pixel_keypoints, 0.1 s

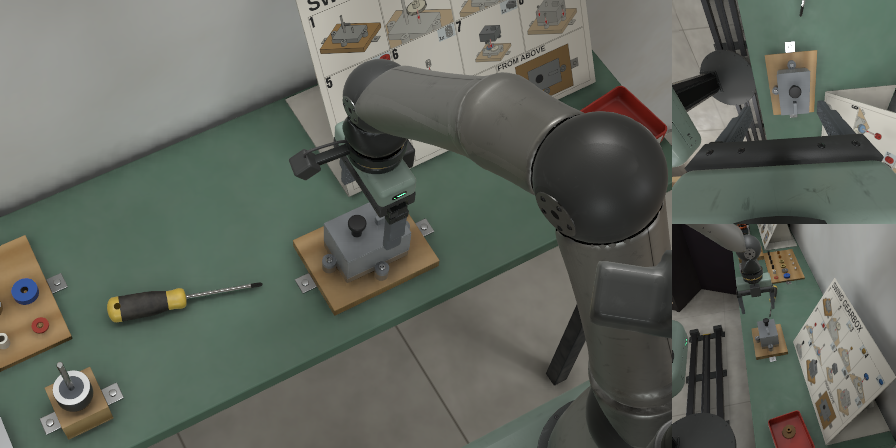R 42 -21 1358, -2 50 86, -48 -76 44, 94. Camera 1331, 1 -50 -86

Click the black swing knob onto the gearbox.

R551398483573541482521424486
